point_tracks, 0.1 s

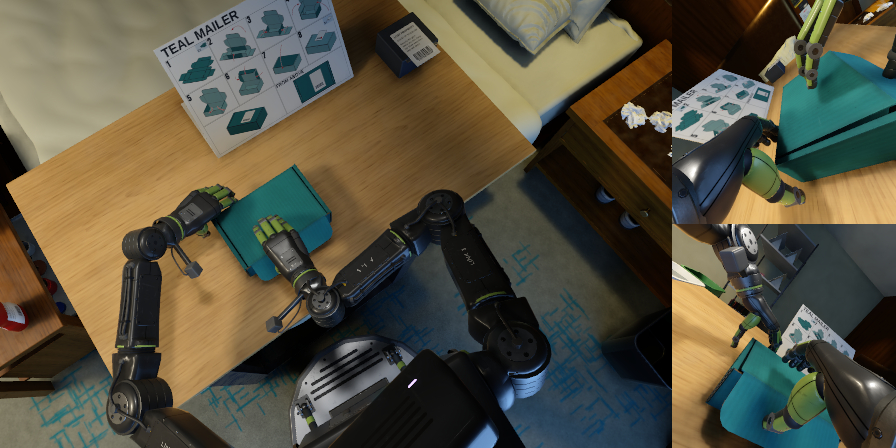R -145 46 1078, -32 -18 93, -48 -81 -33, 83, tips 14 -5 124, 21 94 126, 4 93 125, -12 94 122, -27 94 108. L -271 -16 1136, 12 8 99, -63 78 2, 84, tips 15 3 124, 19 -97 125, 4 -96 125, -13 -97 121, -28 -97 106. Base. Camera 1125, 1 -30 -95
0: (281.5, 257.2, 0.966)
1: (281.4, 262.0, 1.095)
2: (257.1, 224.7, 1.061)
3: (0.014, -0.005, 0.124)
4: (0.021, 0.094, 0.126)
5: (0.004, 0.093, 0.125)
6: (-0.012, 0.094, 0.122)
7: (-0.027, 0.094, 0.108)
10: (198.3, 210.9, 1.017)
11: (204.9, 233.4, 1.137)
12: (232.9, 198.6, 1.135)
13: (0.015, 0.003, 0.124)
14: (0.019, -0.097, 0.125)
15: (0.004, -0.096, 0.125)
16: (-0.013, -0.097, 0.121)
17: (-0.028, -0.097, 0.106)
base: (0.000, 0.000, 0.000)

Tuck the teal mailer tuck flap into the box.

0: (281.2, 255.9, 0.970)
1: (279.0, 257.2, 1.096)
2: (258.8, 225.8, 1.066)
3: (0.016, 0.008, 0.125)
4: (0.021, 0.093, 0.125)
7: (-0.028, 0.095, 0.107)
10: (199.3, 211.6, 1.017)
11: (205.6, 233.9, 1.137)
12: (234.0, 199.5, 1.135)
13: (0.015, 0.002, 0.124)
14: (0.023, -0.096, 0.126)
